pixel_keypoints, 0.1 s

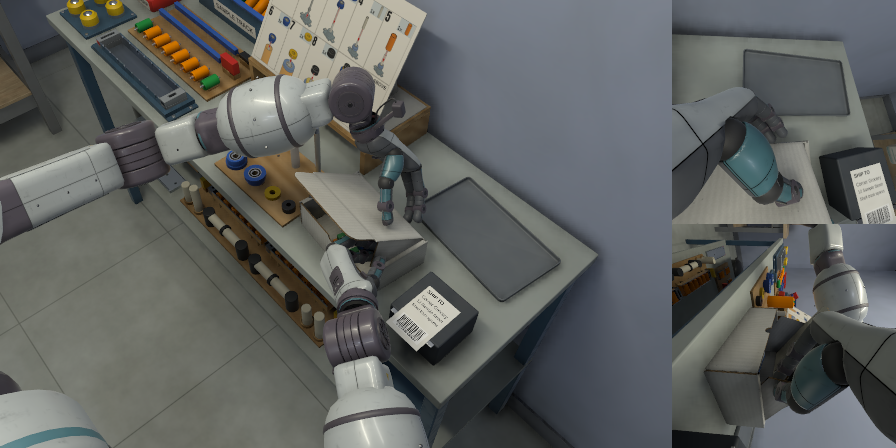R 67 60 1133, 56 -23 80, -68 -67 29, 0, tips 22 44 152, 30 63 155, 5 66 156. L 127 -19 1195, 4 100 3, -63 5 -78, 73, tips 21 -12 153, 30 -104 155, 6 -105 155. Base. Camera 1895, 0 -61 -79

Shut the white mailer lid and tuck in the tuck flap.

R498575499540555498529540499t500500500i500500500m500500500 L566395499552488502577487496t500500500i500500500m500503500 B500500500
